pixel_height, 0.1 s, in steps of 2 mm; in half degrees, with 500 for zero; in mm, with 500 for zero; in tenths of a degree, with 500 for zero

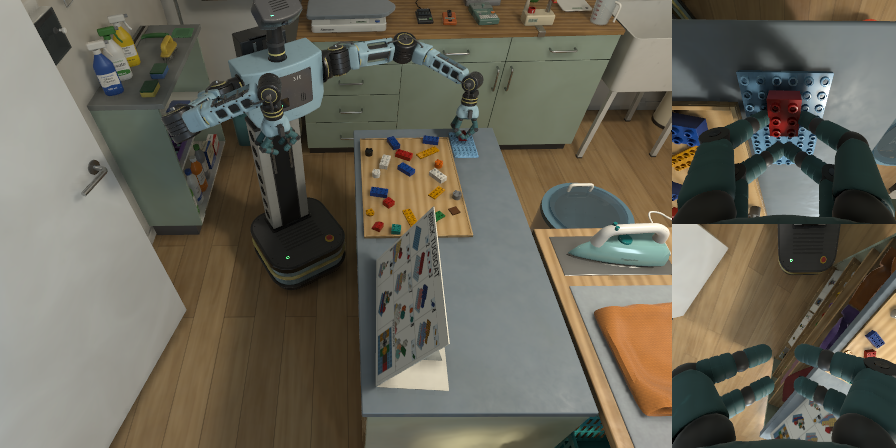R -204 891 1106, 0 100 0, 86 0 50, 19, tips 19 -18 109, 19 17 109, -19 17 109, -19 -17 109. L 494 1142 1494, -2 98 -21, 100 1 -1, 25, tips 19 20 130, 19 -21 131, -19 -5 126, -19 5 126. Base. Camera 2037, -2 75 67, 100 3 0

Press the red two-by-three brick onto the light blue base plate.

R278150573500500500501t500500500i500500500m500500500r500500500 L462137441500500500485t500477490i500535481m500519488r500481488 B500500500
